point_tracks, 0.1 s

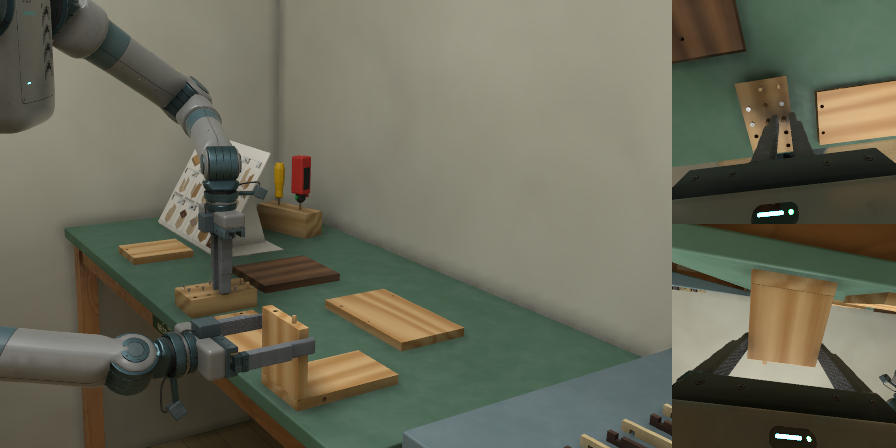R -80 175 1293, 83 -10 54, -55 -22 80, 119. L -239 129 1681, -3 97 25, 54 22 -81, 20. Base. Camera 599, 3 -97 -25
0: (217.0, 345.5, 1.228)
1: (307.6, 346.6, 1.237)
2: (264.3, 318.2, 1.349)
10: (220.3, 229.0, 1.652)
11: (224.8, 287.2, 1.665)
12: (216.7, 281.7, 1.697)
base: (0.000, 0.000, 0.000)

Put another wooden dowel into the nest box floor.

0: (217.0, 345.2, 1.228)
1: (305.9, 345.1, 1.241)
2: (265.7, 318.8, 1.345)
10: (220.1, 229.0, 1.651)
11: (222.6, 285.8, 1.673)
12: (218.5, 283.1, 1.689)
